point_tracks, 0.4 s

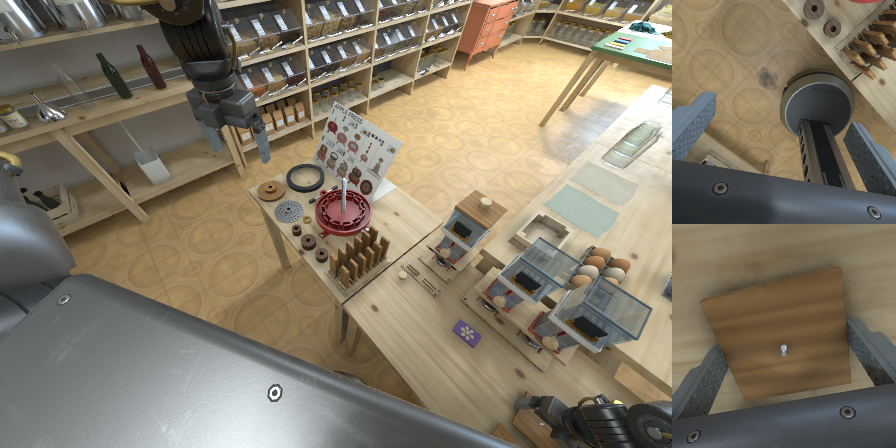R 524 512 631, 0 60 80, 69 58 -43, 99. L -204 -156 525, 0 61 80, 95 26 -20, 110. Base. Camera 832, 0 -60 -80
0: (576.8, 425.3, 0.536)
1: (516.4, 402.2, 0.657)
2: (565.5, 445.6, 0.605)
10: (218.0, 91.3, 0.429)
11: (266.5, 155.7, 0.512)
12: (213.4, 143.4, 0.537)
base: (0.000, 0.000, 0.000)

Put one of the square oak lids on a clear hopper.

0: (596.5, 426.1, 0.496)
1: (529.2, 402.1, 0.616)
2: (580.9, 446.8, 0.566)
10: (217.9, 91.3, 0.429)
11: (266.4, 155.7, 0.512)
12: (213.4, 143.4, 0.538)
